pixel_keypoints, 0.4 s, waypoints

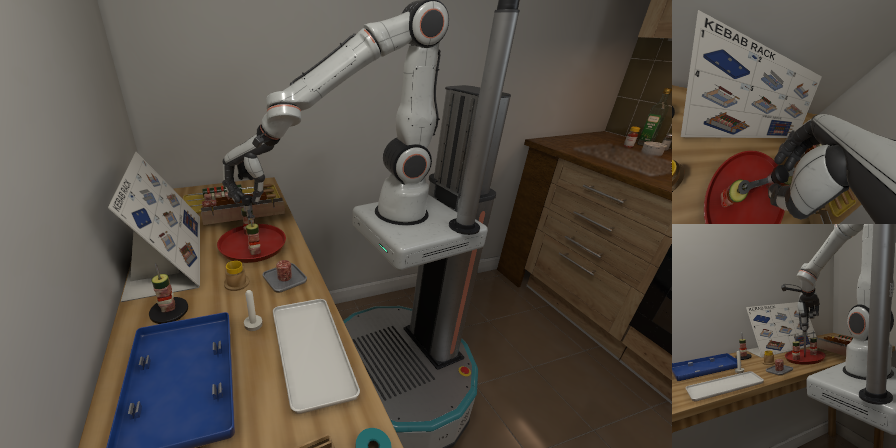R -266 -82 1092, 0 88 48, -94 -17 31, 34, tips 21 38 176, 34 93 178, 9 93 178, -14 57 94, -30 55 84. Base. Camera 1481, 0 -87 -48

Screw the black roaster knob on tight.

R405400500417458502404455499t500505501i500491500m500498500r500500500l500500500 B500500500
